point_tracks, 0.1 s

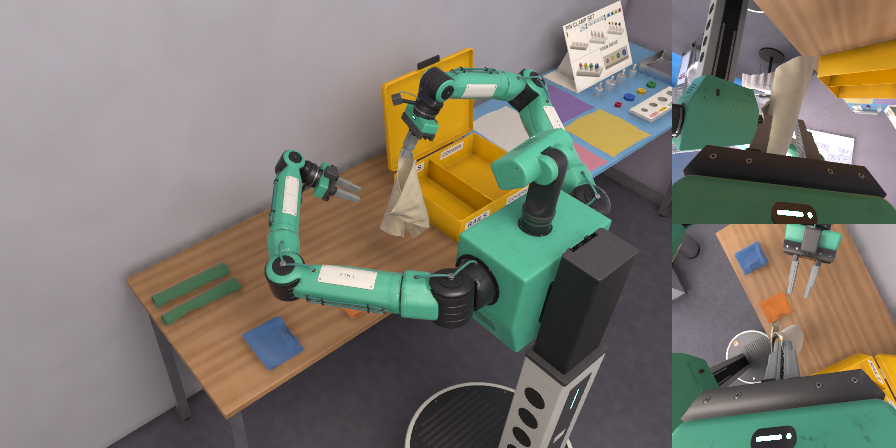R 191 -197 1769, -34 78 53, -35 -63 70, 2. L 56 -88 1874, 90 37 25, 7 -68 73, 34. Base. Camera 1519, -1 -74 -67
0: (422.5, 113.4, 1.705)
1: (406.2, 153.5, 1.762)
2: (402.9, 149.1, 1.777)
10: (317.0, 177.0, 1.844)
11: (354.8, 187.0, 1.893)
12: (353.8, 198.9, 1.854)
base: (0.000, 0.000, 0.000)

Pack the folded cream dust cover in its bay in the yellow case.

0: (422.6, 113.4, 1.706)
1: (406.1, 153.3, 1.762)
2: (403.0, 149.3, 1.776)
10: (319.5, 179.4, 1.839)
11: (357.5, 188.5, 1.888)
12: (356.2, 201.4, 1.851)
